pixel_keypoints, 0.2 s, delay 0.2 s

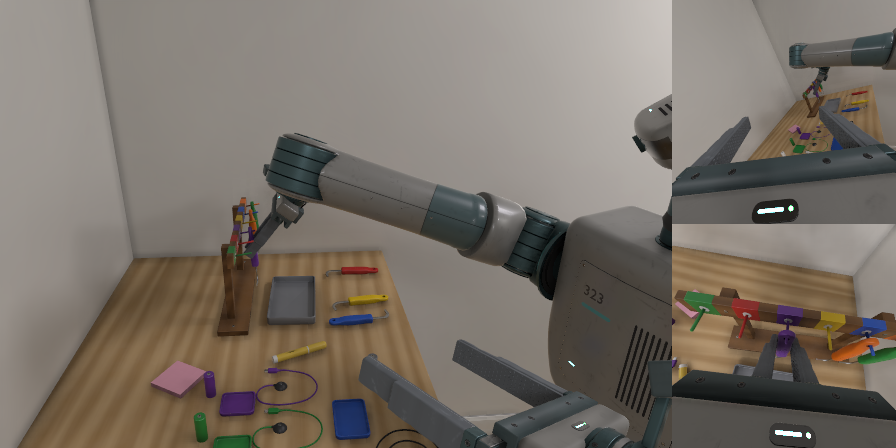R -208 61 1234, -62 74 27, -8 -40 91, 24. L 87 138 497, -62 -25 75, 76 4 64, 128. Base. Camera 1495, 1 -92 -40

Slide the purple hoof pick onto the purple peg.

R440483500411542504411533496 L696807500630692500532723500 B500500500
